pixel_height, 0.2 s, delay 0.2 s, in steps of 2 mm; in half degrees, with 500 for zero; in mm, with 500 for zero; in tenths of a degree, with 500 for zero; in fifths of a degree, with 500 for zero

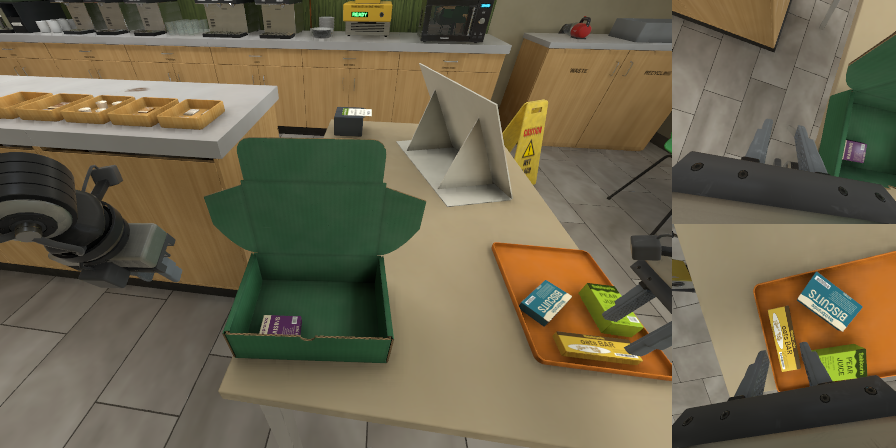R 427 391 224, -19 98 2, 12 0 99, 44. L -267 337 287, 2 93 38, 100 0 -3, 32. Base. Head 0 40. Camera 1241, 0 64 77, 100 0 0

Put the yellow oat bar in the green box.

R606342403500501500500 L159272452
